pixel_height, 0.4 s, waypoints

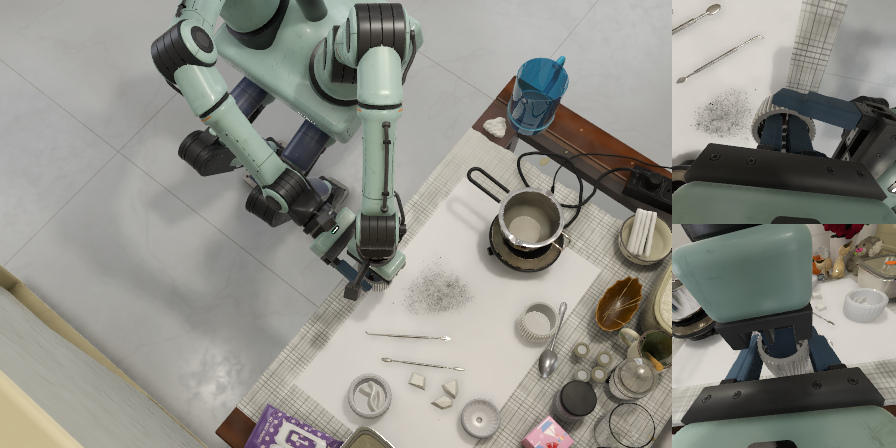R 22 1386 475, 74 31 -60, -63 0 -78, 60. L 20 1400 477, -1 100 1, -78 -1 63, 12. Camera 1467, -3 92 38, 100 4 0

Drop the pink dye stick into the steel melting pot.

R376270082500500500499 L374273063498500500500
